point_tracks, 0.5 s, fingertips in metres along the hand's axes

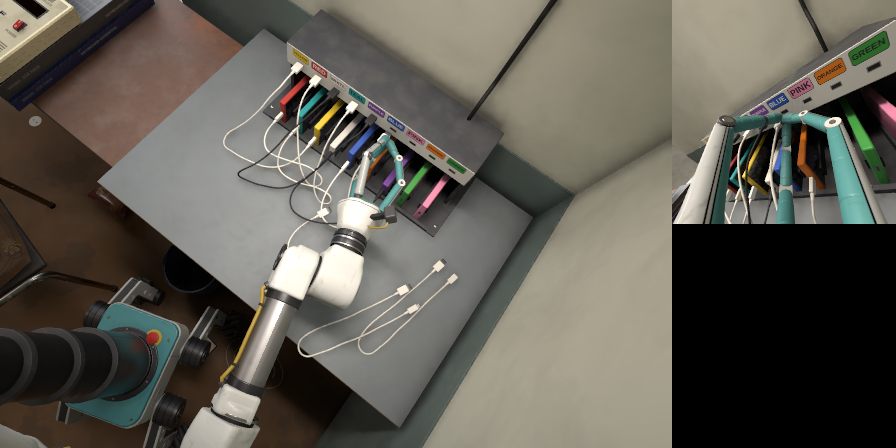R 97 -154 792, 34 -86 37, 31 47 83, 0, tips 0 -8 198, 3 0 197, -3 7 199. Base. Camera 841, 8 -31 -95
0: (365.7, 195.0, 0.748)
1: (384.4, 139.1, 0.784)
2: (386.5, 145.8, 0.800)
3 thumb: (0.000, -0.008, 0.198)
4 index: (0.003, 0.000, 0.197)
5 middle: (-0.003, 0.007, 0.199)
base: (0.000, 0.000, 0.000)

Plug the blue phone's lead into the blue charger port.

0: (349.5, 216.2, 0.722)
1: (362.6, 157.2, 0.765)
2: (369.5, 165.6, 0.782)
3 thumb: (0.000, 0.004, 0.194)
4 index: (-0.010, -0.006, 0.192)
5 middle: (0.011, -0.006, 0.191)
